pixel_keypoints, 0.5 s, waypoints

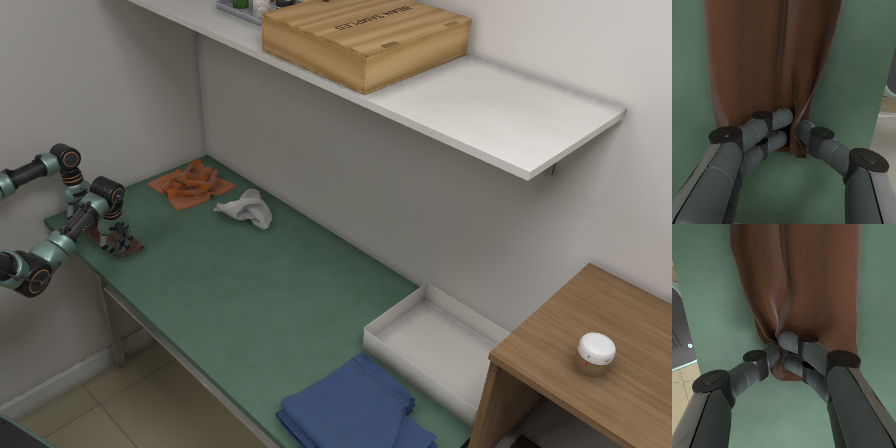R -663 74 1961, -11 70 70, 73 -42 54, 0, tips 0 -12 147, 12 3 148, -12 7 148. L -793 -6 2066, 9 84 54, -69 44 -57, 5, tips 0 19 146, 12 -1 146, -12 -4 147. Base. Camera 1243, 4 -81 -58

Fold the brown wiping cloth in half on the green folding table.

R277494501280538501286533501t500521490i500486491m500485492 L242448501251498502256495499t500482493i500513494m500514494 B500500500
